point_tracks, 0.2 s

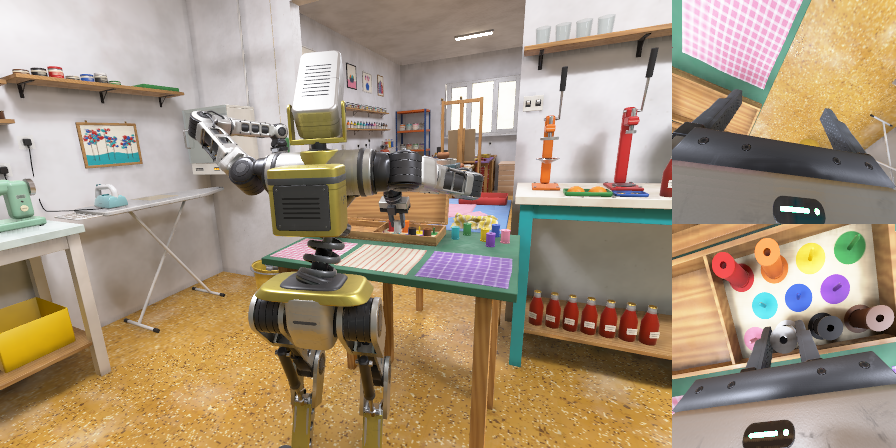R 250 0 1378, 25 78 57, 88 7 -47, 31. L -213 -154 1371, 5 97 23, -97 -1 26, 110. Base. Camera 399, -5 -97 -23
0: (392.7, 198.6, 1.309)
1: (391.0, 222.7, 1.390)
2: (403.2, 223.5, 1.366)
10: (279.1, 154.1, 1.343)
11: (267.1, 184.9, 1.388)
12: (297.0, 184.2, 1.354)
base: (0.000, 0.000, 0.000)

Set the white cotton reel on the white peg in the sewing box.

0: (392.7, 200.1, 1.311)
1: (391.6, 224.1, 1.390)
2: (402.7, 224.9, 1.368)
